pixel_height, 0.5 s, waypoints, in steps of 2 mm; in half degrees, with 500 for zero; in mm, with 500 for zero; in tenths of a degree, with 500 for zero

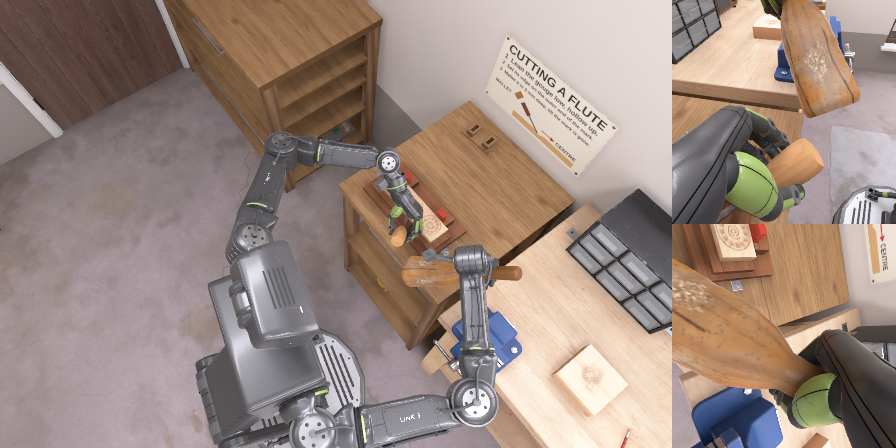R 332 1224 385, 16 89 -42, 40 33 85, 0, tips 14 46 121, 21 49 125, 3 46 122, -13 47 122, -28 49 109. L 157 1301 561, -26 81 -52, -90 -1 44, 32, tips 15 -22 124, 21 -70 125, 4 -69 126, -12 -64 122, -27 -66 109. Base. Camera 2278, -2 91 42, 100 2 0

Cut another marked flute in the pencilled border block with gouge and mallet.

R447294535510505544500t510537476i496466478m502491494r500500500l500500500 L399234489500500500485t503463486i499522493m501509497r500505499l500500500 B500500500
